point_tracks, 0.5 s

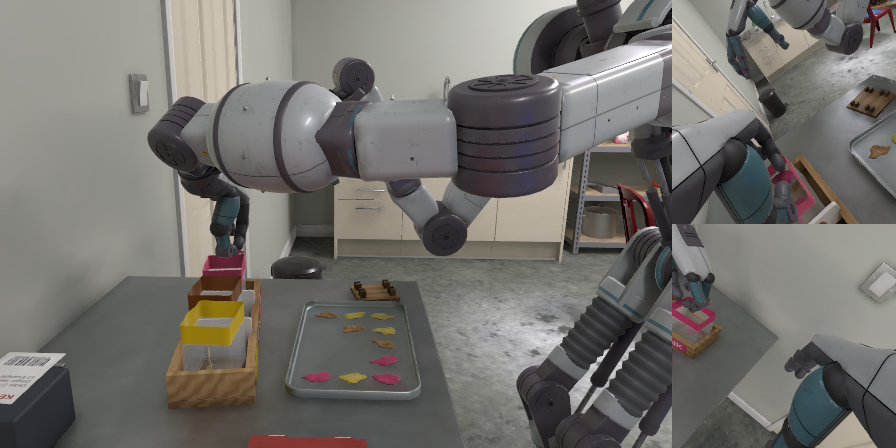R -76 -104 1207, 0 97 26, -99 2 -10, 119, tips 21 -14 152, 30 130 154, 6 130 155. L -182 51 942, 1 96 28, -10 28 -96, 7, tips 24 -37 133, 27 -74 134, 9 -55 81. Base. Camera 418, 0 -97 -26
0: (300.6, 123.3, 1.176)
1: (331.9, 176.7, 1.214)
2: (270.4, 177.6, 1.200)
3: (0.021, -0.014, 0.152)
4: (0.030, 0.130, 0.154)
5: (0.006, 0.130, 0.155)
10: (227.5, 185.3, 0.909)
11: (230.0, 254.5, 0.929)
12: (234.2, 249.5, 0.954)
13: (0.024, -0.037, 0.133)
14: (0.027, -0.074, 0.134)
15: (0.009, -0.055, 0.081)
base: (0.000, 0.000, 0.000)

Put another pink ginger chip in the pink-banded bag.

0: (300.7, 123.4, 1.177)
1: (332.0, 176.8, 1.214)
2: (270.5, 177.6, 1.200)
10: (216.4, 189.6, 0.922)
11: (219.0, 257.1, 0.945)
12: (222.4, 253.4, 0.964)
13: (0.025, -0.040, 0.132)
14: (0.027, -0.072, 0.133)
15: (0.009, -0.054, 0.082)
